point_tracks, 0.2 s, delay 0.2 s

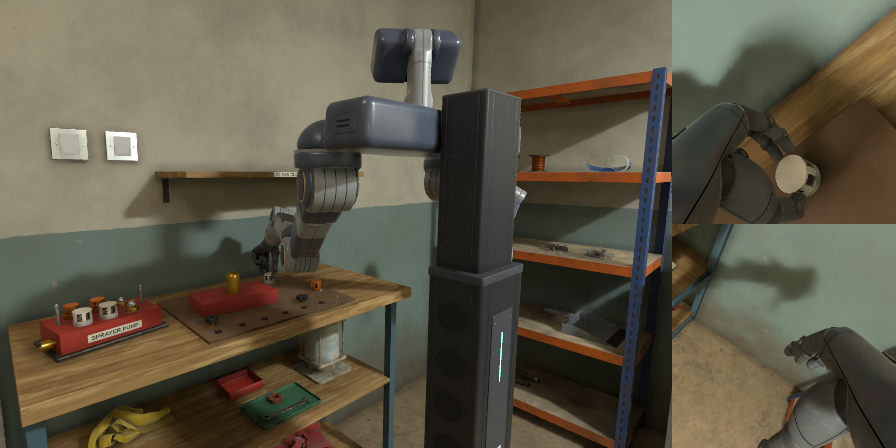R 531 94 1469, 0 99 13, -67 -10 74, 96, tips 15 -12 123, 21 106 124, 4 106 125, -13 107 122, -28 104 102. L -237 172 1390, 0 99 13, 63 10 -77, 40, tips 15 -19 124, 24 -74 125, 7 -74 125, -10 -40 66, -21 -39 60. Base. Camera 398, 0 -99 -13
0: (477.9, 216.2, 1.453)
1: (491.2, 250.2, 1.426)
2: (462.4, 245.8, 1.512)
3: (0.015, -0.012, 0.123)
4: (0.021, 0.106, 0.124)
5: (0.004, 0.106, 0.125)
6: (-0.013, 0.107, 0.122)
7: (-0.028, 0.104, 0.102)
10: (267.8, 238.0, 1.374)
11: (272.7, 273.0, 1.367)
12: (264.2, 269.6, 1.413)
13: (0.015, -0.019, 0.124)
14: (0.024, -0.074, 0.125)
15: (0.007, -0.074, 0.125)
16: (-0.010, -0.040, 0.066)
17: (-0.021, -0.039, 0.060)
base: (0.000, 0.000, 0.000)

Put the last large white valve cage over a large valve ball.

0: (478.0, 216.2, 1.453)
1: (491.3, 250.2, 1.426)
2: (462.4, 245.8, 1.511)
10: (268.0, 238.8, 1.375)
11: (272.1, 273.4, 1.372)
12: (265.2, 270.7, 1.409)
13: (0.015, -0.022, 0.124)
14: (0.024, -0.066, 0.125)
15: (0.007, -0.066, 0.125)
17: (-0.022, -0.039, 0.059)
